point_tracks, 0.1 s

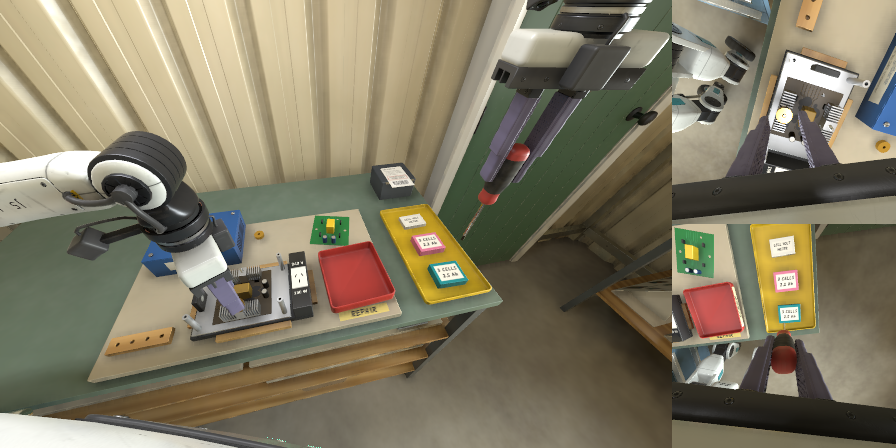R 257 -81 347, 0 71 71, 100 4 -4, 29. L -192 131 407, 0 71 71, -61 -56 56, 42. Base. Head 8 45. Camera 497, 0 -71 -71
0: (555.1, 81.3, 0.262)
1: (485.3, 170.3, 0.348)
2: (517.6, 171.2, 0.346)
10: (201.2, 254.7, 0.322)
11: (223.8, 282.7, 0.424)
12: (235.4, 308.1, 0.389)
base: (0.000, 0.000, 0.000)
head: (0.138, 0.787)

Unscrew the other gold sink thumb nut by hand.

0: (555.7, 80.7, 0.261)
1: (495.0, 170.3, 0.347)
2: (508.4, 170.7, 0.346)
10: (203.9, 258.4, 0.328)
11: (225.4, 285.2, 0.431)
12: (237.0, 310.3, 0.396)
